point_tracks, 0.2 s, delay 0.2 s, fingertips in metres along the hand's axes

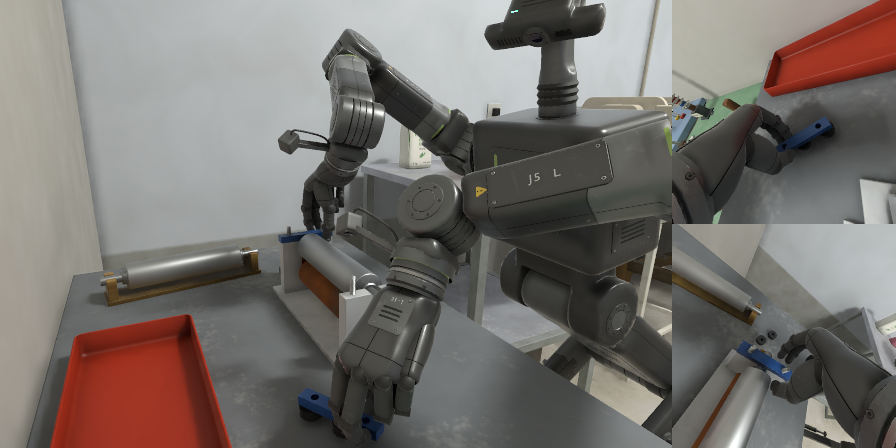R -28 11 797, 0 96 28, -42 -26 87, 36, tips 15 22 124, 24 73 125, 6 73 125, -10 40 66, -21 39 59. L 28 198 446, -5 95 29, 56 -22 80, 11, tips 16 -34 124, 25 -60 125, 7 -60 125, -10 -42 56, -22 -41 51. Base. Camera 340, 0 -96 -27
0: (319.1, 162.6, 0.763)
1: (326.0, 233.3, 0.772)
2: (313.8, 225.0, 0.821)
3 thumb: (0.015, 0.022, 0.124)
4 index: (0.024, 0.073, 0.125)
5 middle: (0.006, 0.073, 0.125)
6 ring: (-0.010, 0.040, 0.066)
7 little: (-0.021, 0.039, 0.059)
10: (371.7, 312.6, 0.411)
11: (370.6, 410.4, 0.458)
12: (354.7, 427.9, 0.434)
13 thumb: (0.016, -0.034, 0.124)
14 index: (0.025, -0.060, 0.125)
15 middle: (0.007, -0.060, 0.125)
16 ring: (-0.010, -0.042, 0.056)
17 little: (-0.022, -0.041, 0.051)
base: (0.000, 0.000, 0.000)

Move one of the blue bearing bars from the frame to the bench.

0: (319.2, 162.6, 0.763)
1: (324.8, 232.5, 0.777)
2: (314.9, 225.7, 0.816)
3 thumb: (0.015, 0.027, 0.124)
4 index: (0.024, 0.067, 0.125)
5 middle: (0.006, 0.067, 0.125)
10: (371.7, 313.4, 0.411)
11: (371.3, 410.4, 0.459)
12: (354.2, 429.1, 0.433)
13 thumb: (0.016, -0.033, 0.124)
14 index: (0.024, -0.061, 0.125)
15 middle: (0.006, -0.061, 0.125)
16 ring: (-0.010, -0.042, 0.057)
17 little: (-0.021, -0.041, 0.051)
